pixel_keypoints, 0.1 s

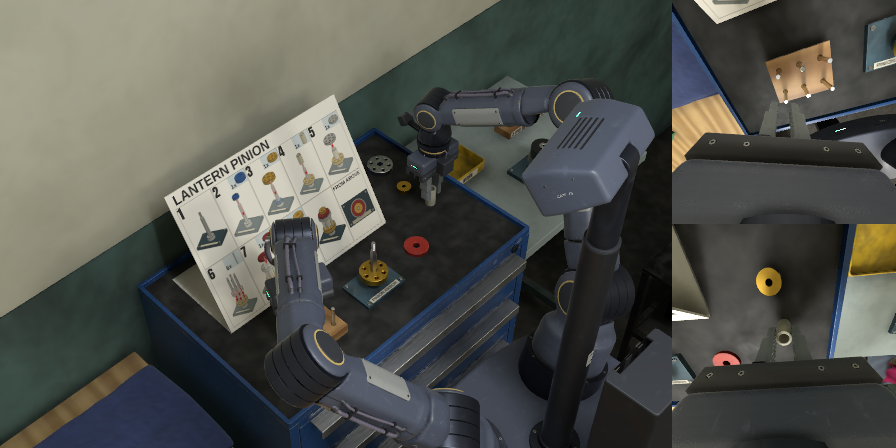R 203 -71 2099, 3 70 72, 72 -51 47, 21. L -60 179 1786, 4 69 72, 93 -29 23, 16. Base. Camera 1504, -3 -69 -72

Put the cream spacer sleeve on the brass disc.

R596383498590450500597443496 B500500500
